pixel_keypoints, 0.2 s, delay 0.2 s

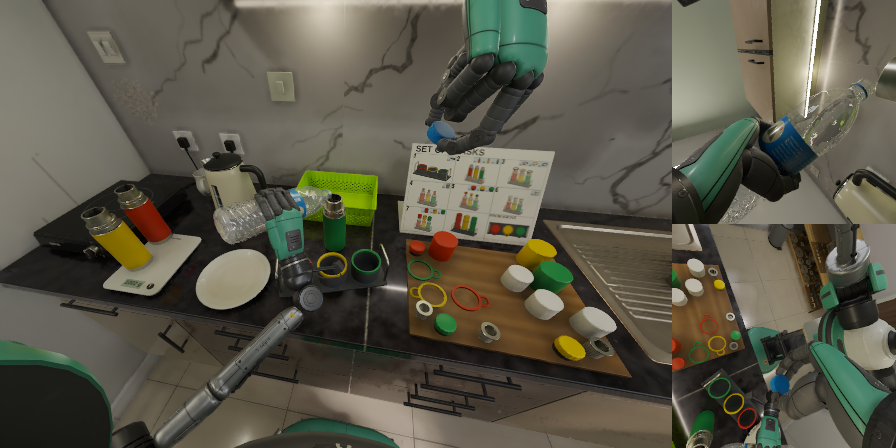R 128 -112 264, -27 46 84, 33 87 -37, 23, tips 15 27 124, 24 65 125, 6 66 125, -10 43 56, -22 42 51. L -146 -43 514, -64 -52 57, -23 84 50, 39, tips 19 -20 123, 21 -79 125, 4 -70 128, -13 -73 121, -28 -78 109. Base. Head 10 40. Camera 552, -1 -74 -67

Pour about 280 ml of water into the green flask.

R718156499601344489613370510t501517495i498490497m500491497r500500500l500500500 L465511498435482491437456505t501457484i499517498m501522491r500503499l500502500 B500500500
